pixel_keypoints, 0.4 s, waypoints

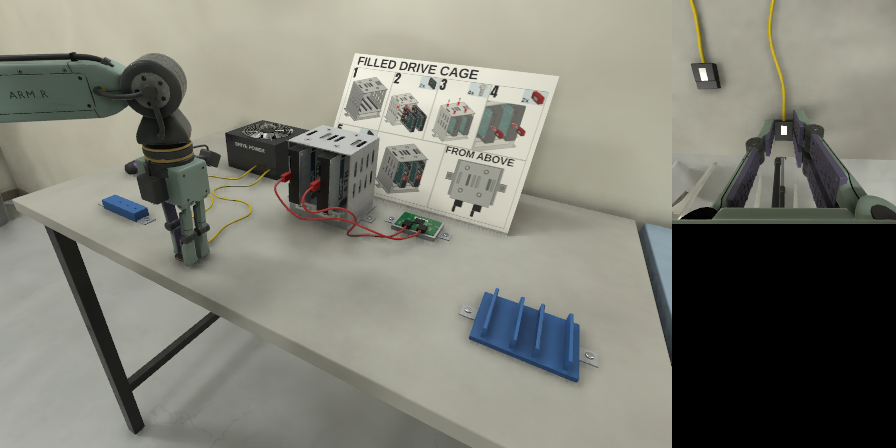R -236 36 598, -4 86 51, 88 27 -38, 22. Base. Camera 368, 4 -86 -51

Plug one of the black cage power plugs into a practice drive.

R309446433317549436337559443 B499500500
